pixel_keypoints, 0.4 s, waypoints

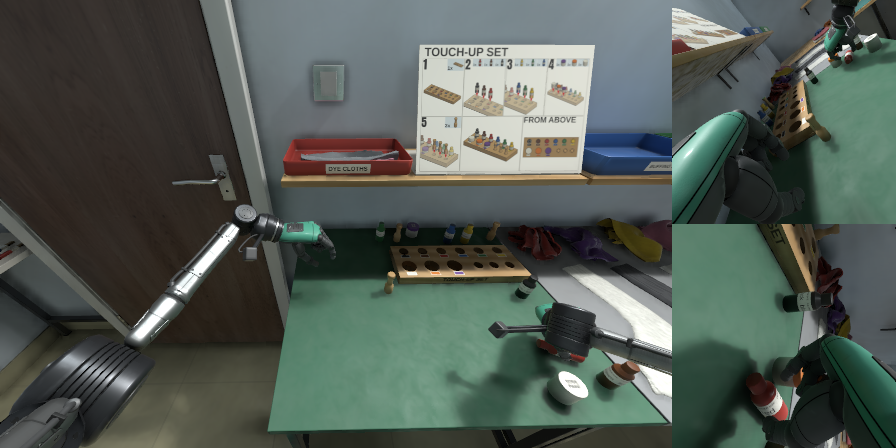R 506 269 509, 54 79 31, 36 -54 76, 27, tips 15 18 124, 15 76 125, 7 44 74, -10 40 66, -21 39 60. L -34 93 598, 43 70 57, -89 42 16, 21, tips 15 -22 124, 15 -71 125, 6 -44 75, -10 -40 66, -22 -39 59. Base. Head 0 28. Camera 1296, 0 -81 -59

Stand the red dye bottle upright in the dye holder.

R703629520720697516711664524t500500500i500500500m500499500r500500499l501500499 L463504500479556501494545499t500499500i500500500m500500500r500500500l500500500
